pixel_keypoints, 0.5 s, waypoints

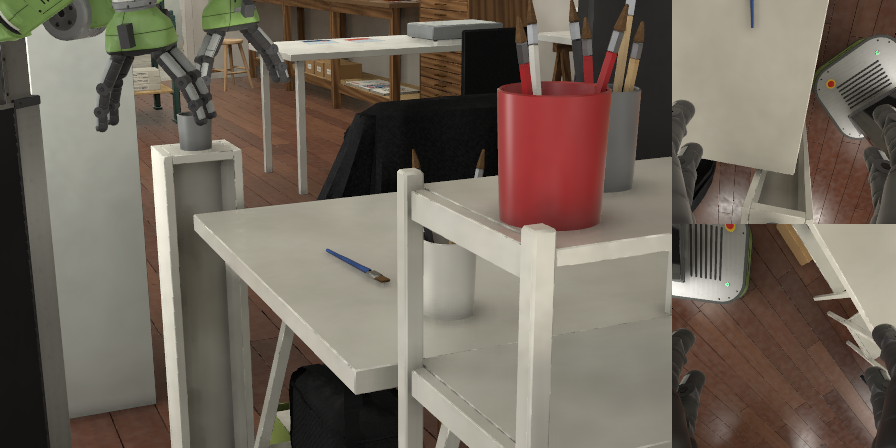R -251 -150 1424, 12 94 32, 96 -4 -26, 126, tips 18 -74 147, 18 74 147, -18 74 147, -18 -74 147. L -163 -242 1759, 15 96 22, -88 23 -42, 126, tips 18 74 147, 18 -74 147, -18 -74 147, -18 74 147. Camera 508, -2 -97 -26

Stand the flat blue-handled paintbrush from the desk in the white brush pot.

R305225503 L393195502
